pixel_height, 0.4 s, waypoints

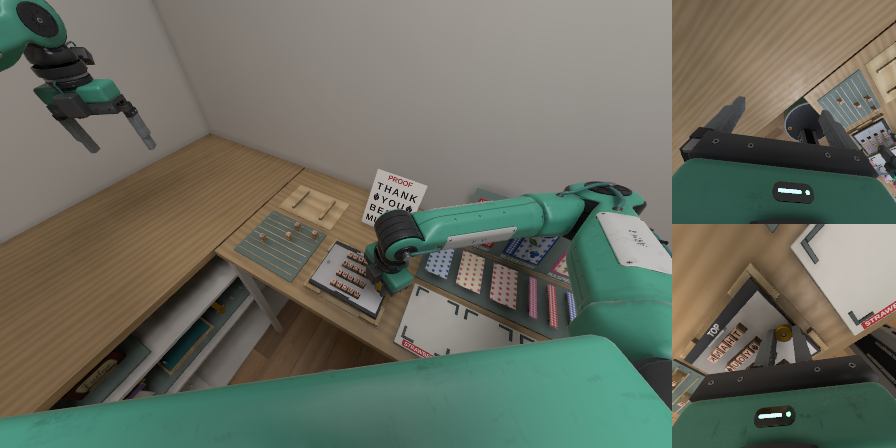R 111 525 245, 0 100 0, 46 0 -89, 24. L -478 265 459, 0 100 0, 99 0 12, 110. Camera 563, 0 76 65, 100 0 0

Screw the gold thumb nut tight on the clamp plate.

R379285038501444500515 L120143298500500500500
